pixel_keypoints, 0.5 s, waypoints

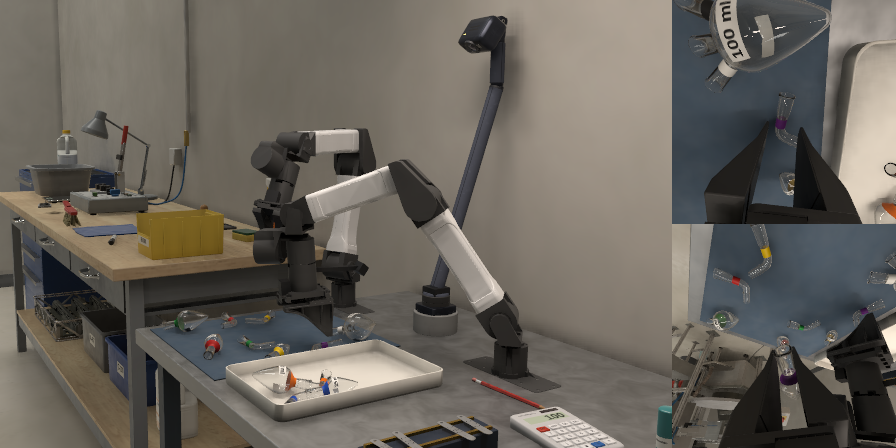R -145 60 1691, -23 93 -27, 95 16 -25, 18. L -19 215 1550, 6 99 16, 28 14 -95, 33. Camera 1331, 1 -99 -14

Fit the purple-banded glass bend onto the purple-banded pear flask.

R448465500428536500442541501 L487593502493681505488672499
